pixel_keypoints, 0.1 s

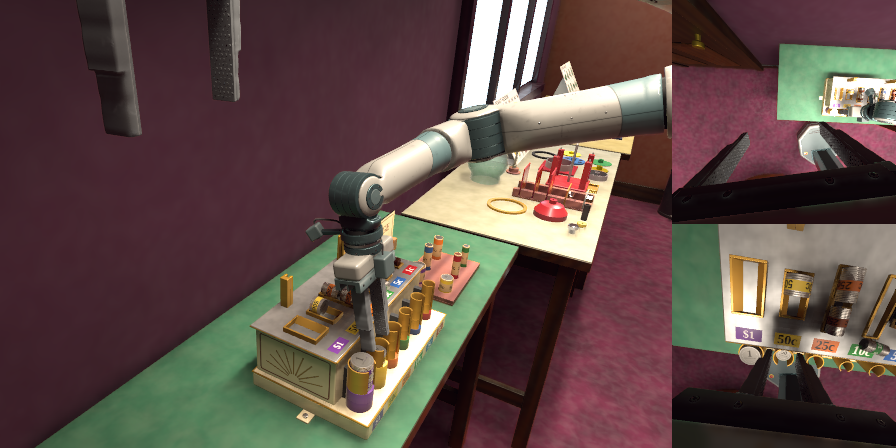R 68 195 876, 14 93 33, 51 -35 79, 42. L -127 -101 411, -4 90 43, 34 -39 86, 128. Base. Camera 673, 4 -90 -43

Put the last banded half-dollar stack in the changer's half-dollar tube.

R536563488531670493546643494 L330103500 B500500500
